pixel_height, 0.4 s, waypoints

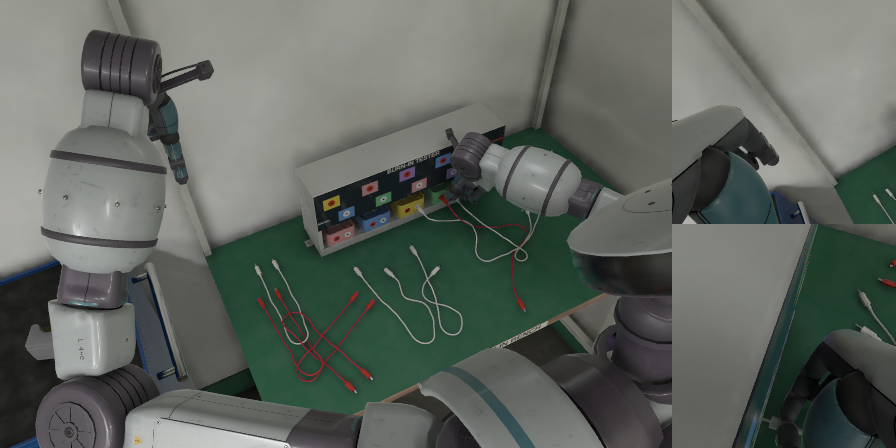R 250 1146 1145, -46 88 12, 86 41 32, 0, tips 24 44 133, 27 68 136, 9 56 79. L -327 584 743, 0 100 0, 43 0 -90, 84, tips 22 14 152, 22 -126 154, 8 -55 93. Base. Camera 1190, -6 73 68, 100 8 0

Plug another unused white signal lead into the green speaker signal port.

R454198044500500500501t504517491i504483489m500500500 L168148605t500500500i500496498m500501500 B500500500
